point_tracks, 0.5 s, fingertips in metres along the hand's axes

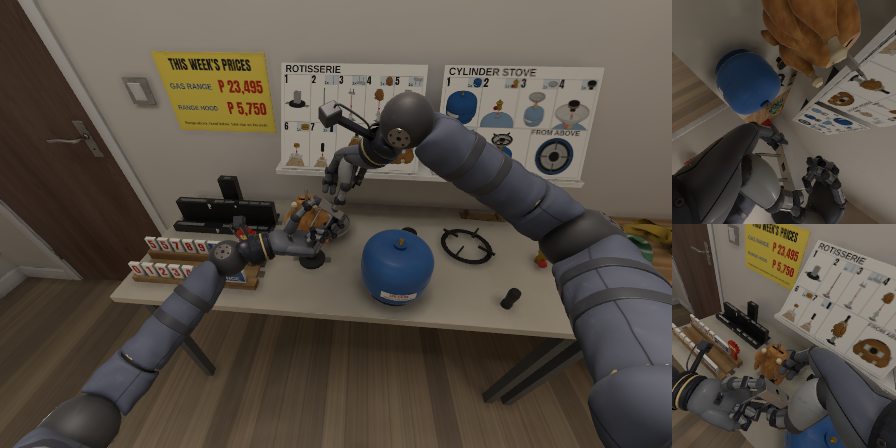R -6 -57 530, -34 77 54, -21 -62 76, 50, tips 15 14 125, 24 79 125, 7 79 125, -10 40 66, -21 39 59. L -20 -29 550, 70 -67 -24, -61 -40 -69, 67, tips 15 -7 124, 24 -88 125, 7 -89 125, -10 -42 56, -22 -41 51. Base. Head -10 41. Camera 670, 0 -76 -65
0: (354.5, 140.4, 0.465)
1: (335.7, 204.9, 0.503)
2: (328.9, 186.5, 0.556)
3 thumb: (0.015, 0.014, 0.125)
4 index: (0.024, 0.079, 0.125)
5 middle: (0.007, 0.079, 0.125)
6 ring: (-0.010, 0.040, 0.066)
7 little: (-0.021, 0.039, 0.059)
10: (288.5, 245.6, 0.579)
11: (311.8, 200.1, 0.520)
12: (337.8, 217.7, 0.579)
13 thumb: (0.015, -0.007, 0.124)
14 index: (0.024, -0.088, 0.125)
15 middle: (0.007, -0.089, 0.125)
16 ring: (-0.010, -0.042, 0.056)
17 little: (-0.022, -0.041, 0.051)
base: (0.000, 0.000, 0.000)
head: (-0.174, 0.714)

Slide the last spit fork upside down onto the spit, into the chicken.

0: (357.0, 143.9, 0.468)
1: (336.7, 207.5, 0.504)
2: (330.0, 189.3, 0.557)
10: (290.6, 259.8, 0.572)
11: (319.6, 217.5, 0.523)
12: (340.4, 233.8, 0.568)
13 thumb: (0.016, -0.024, 0.123)
14 index: (0.023, -0.079, 0.125)
15 middle: (0.006, -0.080, 0.124)
17 little: (-0.021, -0.040, 0.052)
head: (-0.175, 0.714)
